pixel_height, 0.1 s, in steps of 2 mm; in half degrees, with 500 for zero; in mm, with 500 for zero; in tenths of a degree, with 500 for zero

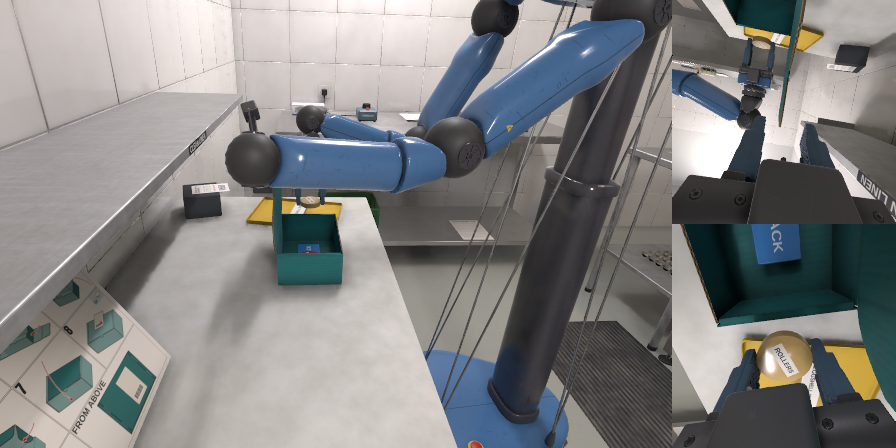R -59 426 1050, 0 100 1, -99 0 -13, 57. L -122 241 740, -6 36 93, -100 0 -6, 40. Base. Camera 1387, 1 43 90, 100 -3 0

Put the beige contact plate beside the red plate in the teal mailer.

R308203484500506500497 L268169573 B500500500
